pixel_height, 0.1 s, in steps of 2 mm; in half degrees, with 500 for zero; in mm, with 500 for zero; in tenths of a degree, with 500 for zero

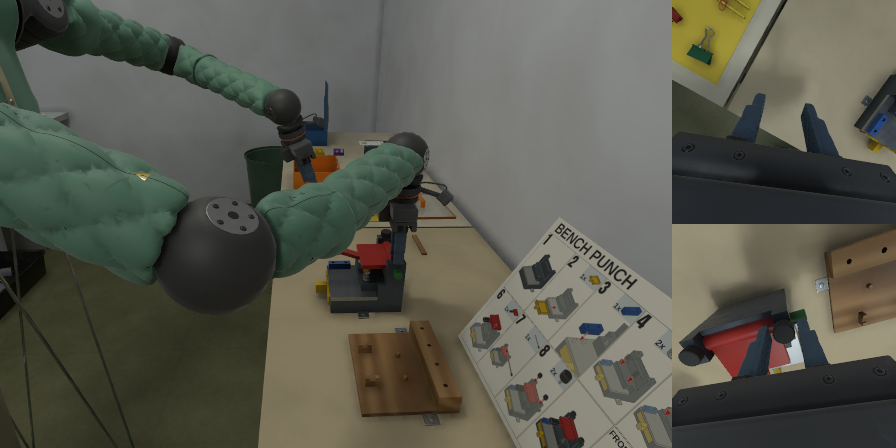R 141 430 819, 1 100 -3, 2 -3 -100, 32. L -58 385 1145, 31 94 14, 41 0 -91, 44. Base. Camera 1349, 1 41 91, 100 -3 0

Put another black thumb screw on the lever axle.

R396253459500442502500 L309179482 B500500500
